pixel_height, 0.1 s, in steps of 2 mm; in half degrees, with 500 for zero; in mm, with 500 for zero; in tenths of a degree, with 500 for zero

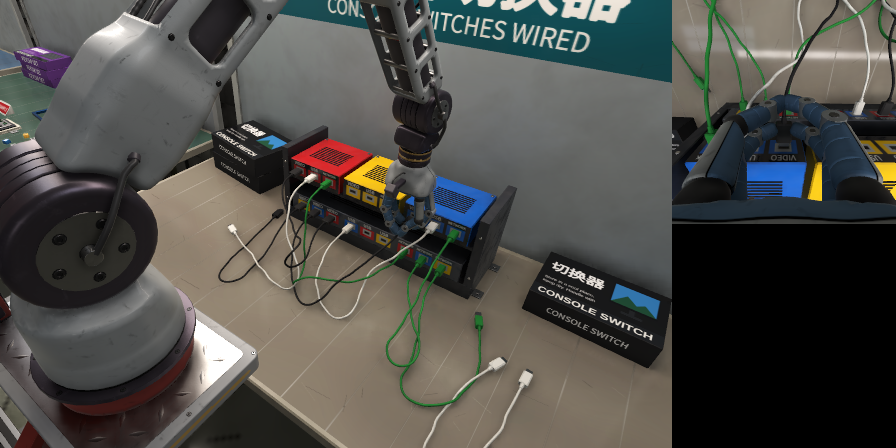R 150 511 693, -1 100 1, -83 -1 56, 0, tips 18 -3 146, 18 6 146, -18 14 145, -18 -15 145. Base. Camera 1481, 1 59 80, 100 -2 0

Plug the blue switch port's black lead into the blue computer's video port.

R403223485500500500500t500540465i500449450m500451459r500550459
